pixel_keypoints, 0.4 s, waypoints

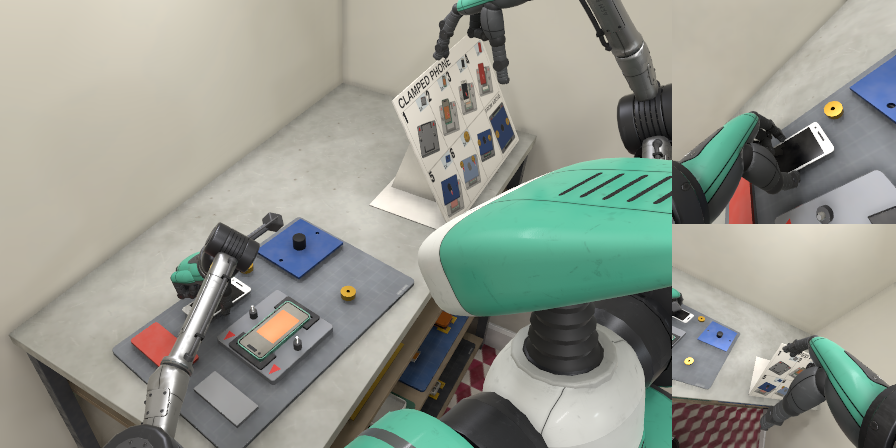R 203 -242 891, 1 77 64, -65 -48 59, 96, tips 15 -12 123, 23 106 124, 6 106 125, -10 40 66, -21 39 59. L -218 133 1045, 1 77 64, 76 41 -50, 33, tips 15 -13 124, 15 -78 125, 6 -44 70, -10 -40 62, -21 -40 56. Base. Camera 795, -1 -77 -64

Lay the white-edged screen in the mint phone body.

R645141500t500500500i500500500m500500500r500500500l500500500 L366497458382589461372570459t501489499i501510499m500500496r500500497l500500498
